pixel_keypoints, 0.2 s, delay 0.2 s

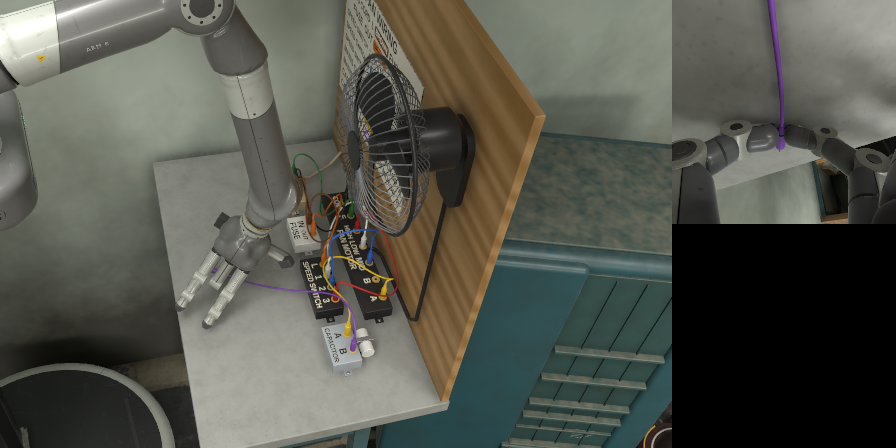R -231 102 1538, -45 56 70, -34 61 -71, 4, tips 0 -17 156, 30 121 160, 0 10 160, -30 120 161. Base. Camera 1211, 7 -68 -73

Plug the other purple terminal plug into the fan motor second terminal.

R407524496387568494383576497t500513493i500490508m500477485r500487508 B500500500
